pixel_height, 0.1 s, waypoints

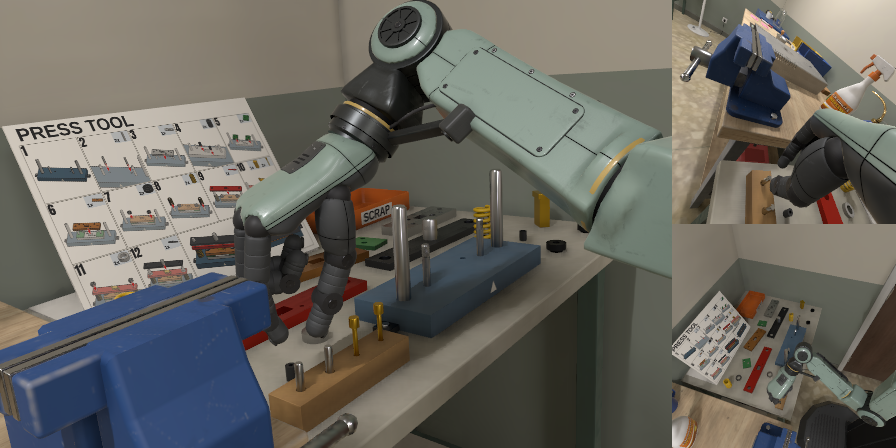R -52 213 515, -7 100 -3, -94 -8 -33, 6, tips 19 38 149, 21 74 150, 8 52 89, -14 49 80. Base. Camera 306, -2 24 97, 100 8 0

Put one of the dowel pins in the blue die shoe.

R296350064500500500501t501500500i500500500m500500499r500500500
